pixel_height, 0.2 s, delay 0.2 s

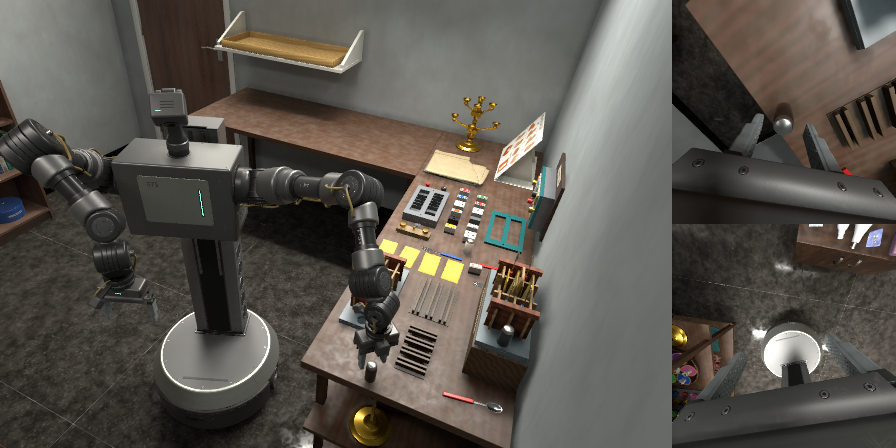R -496 901 785, 0 100 0, -100 0 4, 110. L 159 985 731, 0 100 0, 93 0 36, 56. Base. Camera 1063, 3 58 81, 100 -6 0

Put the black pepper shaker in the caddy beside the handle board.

R131315161 L371366050500500500500 B500500500
